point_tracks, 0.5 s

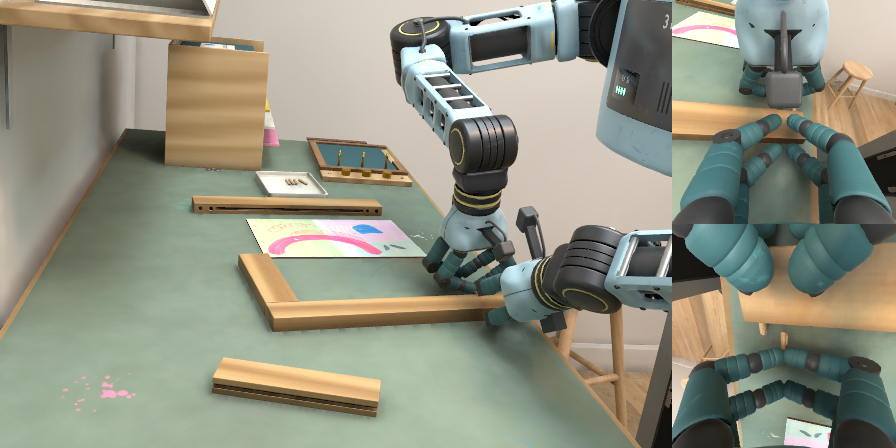R 180 89 1059, 0 85 53, -95 17 -27, 0, tips 19 -6 109, 19 7 109, -19 6 109, -19 -6 109. L 210 96 958, -20 23 95, 96 -16 24, 4, tips 19 10 131, 19 -10 131, -19 -10 131, -19 10 131. Base. Camera 396, 10 -95 -31
0: (474.2, 213.0, 0.995)
1: (472.8, 286.4, 1.061)
2: (459.6, 289.2, 1.056)
3: (0.019, -0.006, 0.109)
4: (0.019, 0.007, 0.109)
5: (-0.019, 0.006, 0.109)
6: (-0.019, -0.006, 0.109)
10: (548.0, 284.9, 0.844)
11: (512.5, 298.4, 0.961)
12: (494.8, 302.0, 0.955)
13: (0.019, 0.010, 0.131)
14: (0.019, -0.010, 0.131)
15: (-0.019, -0.010, 0.131)
16: (-0.019, 0.010, 0.131)
base: (0.000, 0.000, 0.000)

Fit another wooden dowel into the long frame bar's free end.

0: (476.1, 211.3, 0.991)
1: (474.5, 285.1, 1.057)
2: (461.4, 287.9, 1.051)
3: (0.019, -0.003, 0.107)
4: (0.019, 0.001, 0.104)
5: (-0.019, 0.000, 0.105)
6: (-0.019, 0.000, 0.105)
10: (547.4, 285.0, 0.845)
11: (512.1, 298.5, 0.962)
12: (494.4, 302.1, 0.957)
14: (0.019, -0.010, 0.132)
15: (-0.019, -0.013, 0.132)
16: (-0.019, 0.011, 0.131)
